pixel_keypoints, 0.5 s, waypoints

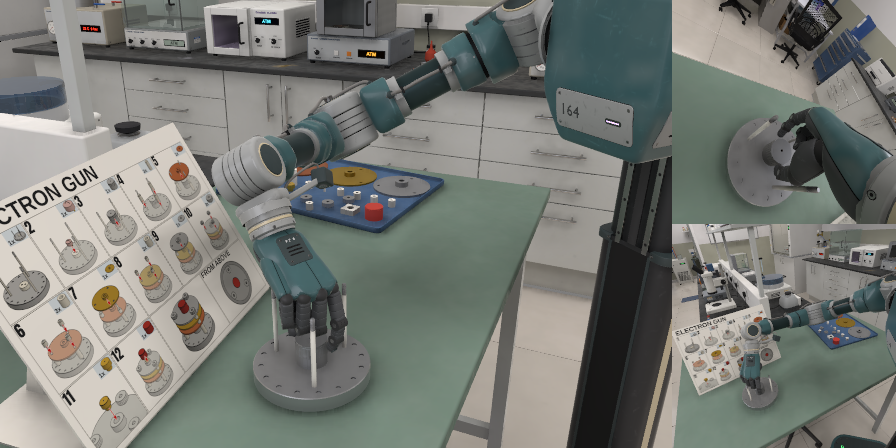R -30 141 815, 2 92 40, 62 31 -72, 27, tips 7 18 124, 24 75 125, 7 45 69, -10 42 62, -21 41 56. Base. Camera 523, -1 -91 -41

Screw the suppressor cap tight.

R473537500471658488481668512t502528498i500473495m500500499r500500500l500500500 B500500500
